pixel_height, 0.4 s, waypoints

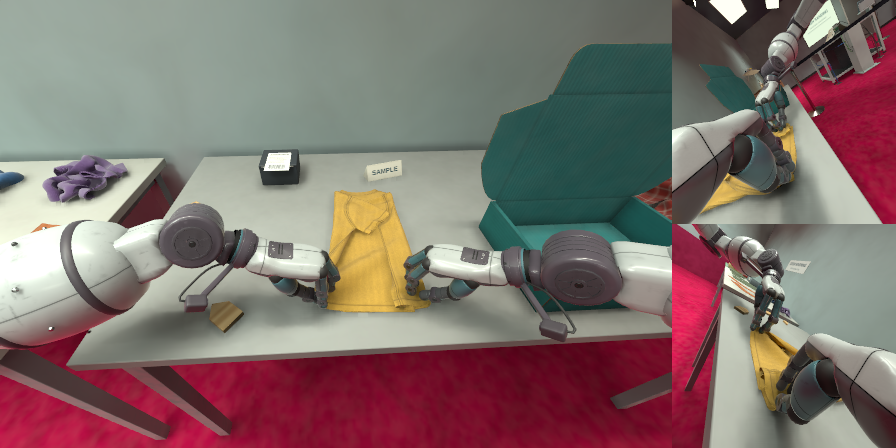R 175 466 312, -29 94 17, -82 -33 47, 5, tips 22 46 151, 30 70 154, 6 72 154. L -31 450 286, 31 95 5, -94 31 -11, 0, tips 19 -50 153, 32 -60 154, 5 -64 155. Base. Head -5 42. Camera 489, 0 67 74, 100 0 0

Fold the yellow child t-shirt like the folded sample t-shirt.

R419290022500500500505t499495501i500500500m500500500 L316296037500500500501t506473489i496517492m501510495 B500500500 E499499
